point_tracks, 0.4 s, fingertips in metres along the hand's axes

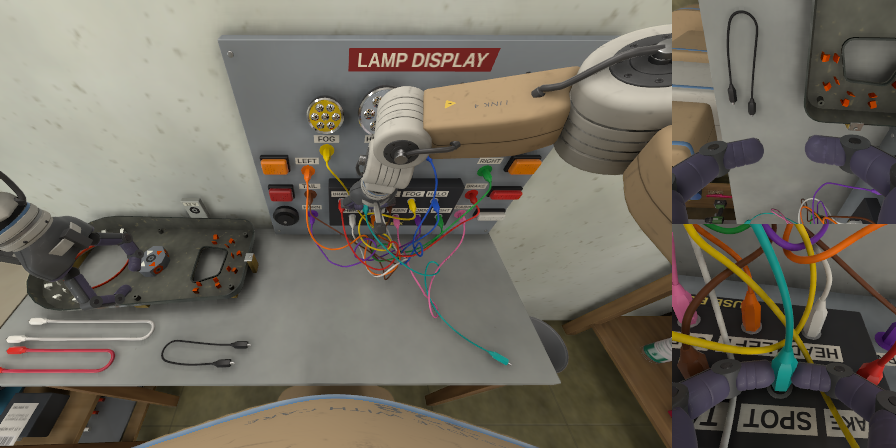R 69 -40 612, -4 21 98, -100 6 -5, 9, tips 0 -14 130, 0 12 130. L -348 97 439, 29 58 76, -13 -77 63, 26, tips 0 22 130, 0 -21 131. Base. Head 0 50. Camera 1472, 0 -64 -77
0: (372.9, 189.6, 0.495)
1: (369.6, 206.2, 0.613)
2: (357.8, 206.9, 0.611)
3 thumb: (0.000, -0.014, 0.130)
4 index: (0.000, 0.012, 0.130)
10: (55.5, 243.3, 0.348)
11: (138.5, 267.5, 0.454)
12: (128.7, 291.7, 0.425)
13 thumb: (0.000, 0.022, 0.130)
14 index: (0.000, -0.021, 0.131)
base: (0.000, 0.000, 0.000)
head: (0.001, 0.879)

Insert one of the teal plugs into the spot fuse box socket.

0: (372.3, 183.6, 0.503)
1: (367.5, 201.1, 0.620)
2: (359.4, 201.5, 0.619)
3 thumb: (0.000, 0.005, 0.117)
4 index: (0.000, -0.016, 0.109)
10: (55.4, 243.5, 0.347)
11: (138.5, 267.6, 0.454)
12: (128.6, 292.0, 0.424)
